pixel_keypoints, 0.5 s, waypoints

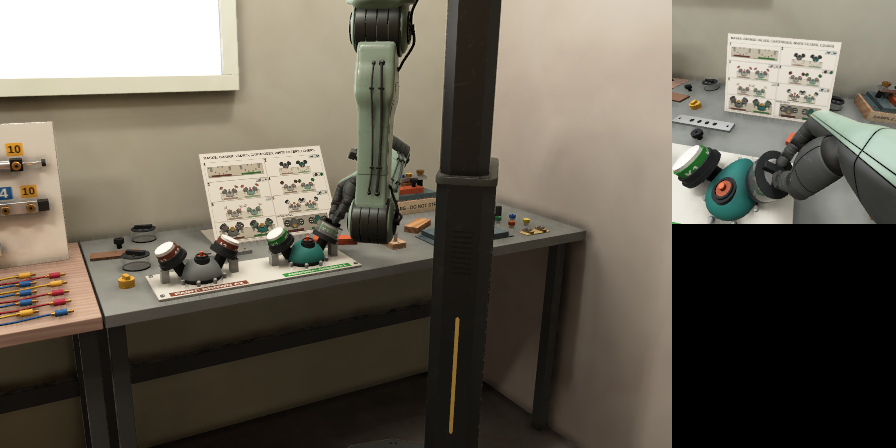R -4 -17 1734, -45 89 2, -31 -18 93, 1, tips 19 41 149, 22 68 150, 8 54 76, -14 52 68. Base. Camera 568, 0 -96 -27

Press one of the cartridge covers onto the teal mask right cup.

R519428501501485498497482503t501497500i500504500m500499501r500500501
